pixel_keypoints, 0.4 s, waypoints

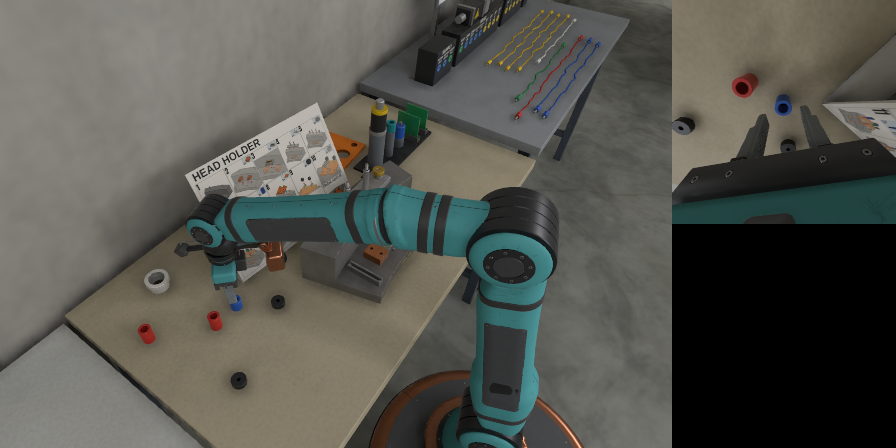R -239 149 1077, 0 70 72, -17 -71 69, 45. Base. Camera 949, 1 -70 -72

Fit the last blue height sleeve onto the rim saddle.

R392567532400630531399597529 B500500500
